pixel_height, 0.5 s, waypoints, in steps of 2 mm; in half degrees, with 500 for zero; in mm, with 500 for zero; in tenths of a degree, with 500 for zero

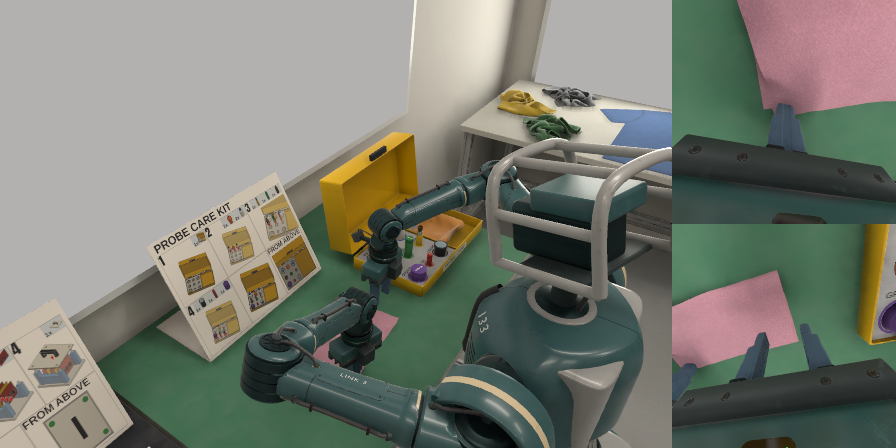R 110 883 1004, 0 100 2, 57 -2 82, 41. L 42 940 802, -1 100 1, 78 0 62, 0. Base. Camera 1753, 0 56 83, 100 0 0

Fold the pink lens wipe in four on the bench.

R379293435 L354375406499510500500 B500500500
